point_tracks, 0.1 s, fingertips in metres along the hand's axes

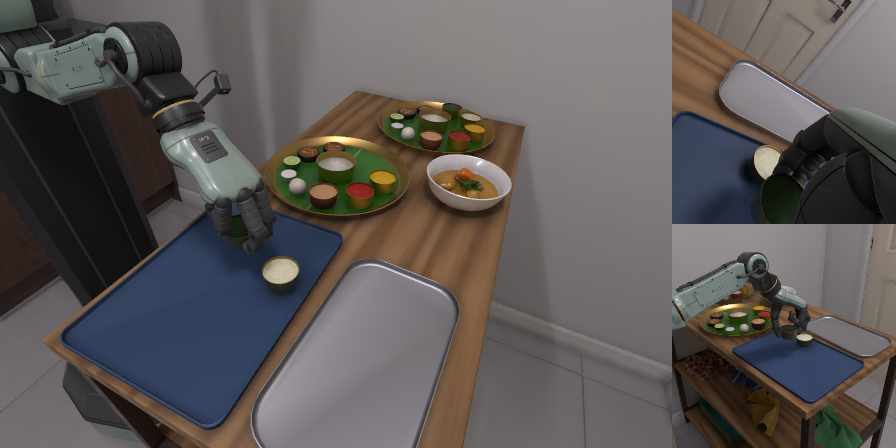R -146 7 552, -4 76 65, 74 46 -49, 49, tips 19 20 149, 31 88 150, 8 89 150, -13 52 68. Base. Camera 456, 4 -76 -65
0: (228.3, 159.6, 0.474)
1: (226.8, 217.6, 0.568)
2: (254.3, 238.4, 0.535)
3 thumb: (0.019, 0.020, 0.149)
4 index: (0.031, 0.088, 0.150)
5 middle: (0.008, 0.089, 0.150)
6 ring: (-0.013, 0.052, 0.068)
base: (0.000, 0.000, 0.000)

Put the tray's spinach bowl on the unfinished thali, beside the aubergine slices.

0: (253.9, 144.2, 0.509)
1: (252.3, 202.8, 0.601)
2: (273.1, 217.5, 0.574)
3 thumb: (0.021, 0.030, 0.147)
4 index: (0.030, 0.083, 0.149)
5 middle: (0.008, 0.083, 0.149)
